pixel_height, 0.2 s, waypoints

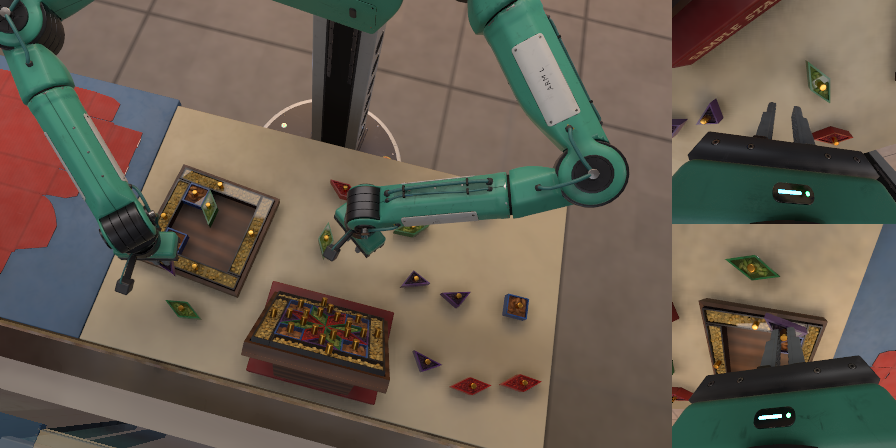R -316 1032 278, 0 100 0, -100 0 0, 11. L 98 1053 330, -1 100 0, -61 0 79, 24. Base. Camera 1139, 5 94 33, 100 -5 0

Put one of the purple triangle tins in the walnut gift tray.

R180248106500484500489 L396261085499506499500 B500500500
